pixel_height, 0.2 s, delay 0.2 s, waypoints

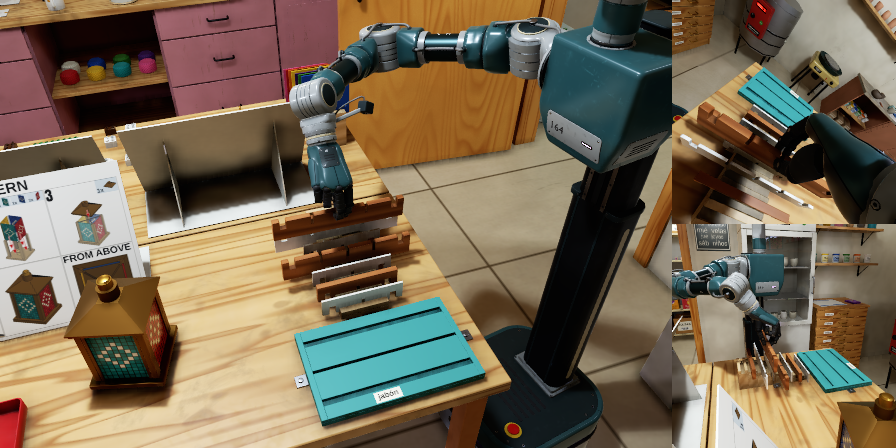R -12 695 872, 0 100 2, 30 2 -96, 6, tips 15 36 124, 24 58 125, 6 57 125, -10 41 57, -22 41 52. Base. Camera 849, -2 64 76, 100 3 0

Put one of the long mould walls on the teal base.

R349249134497500499494t502518493i498491497m499491496r499501500l500501499 B500500500
